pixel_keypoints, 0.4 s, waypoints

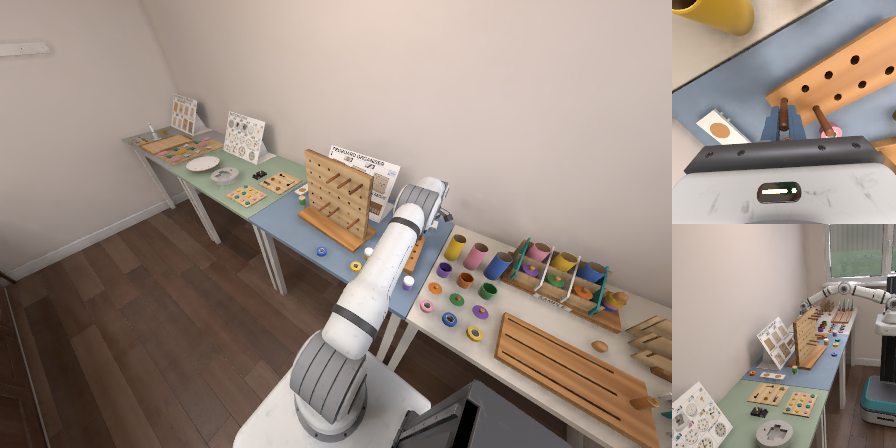R 391 33 1011, 1 74 67, -84 37 -40, 11. Base. Head -51 42. Camera 790, 0 -74 -67

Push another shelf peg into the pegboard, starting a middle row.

R587461425585492431583494439 B500500500
